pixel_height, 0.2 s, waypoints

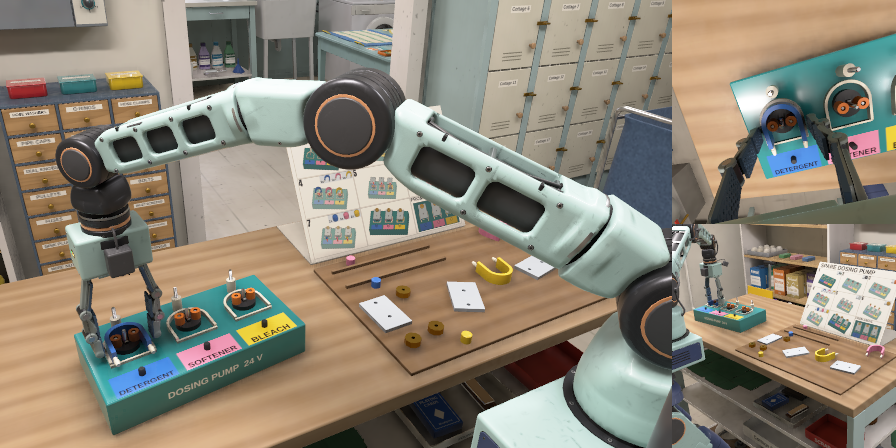R -298 540 662, 0 100 0, 82 0 58, 70. Base. Camera 635, 1 46 89, 100 -3 0

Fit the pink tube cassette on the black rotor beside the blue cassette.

R125332095
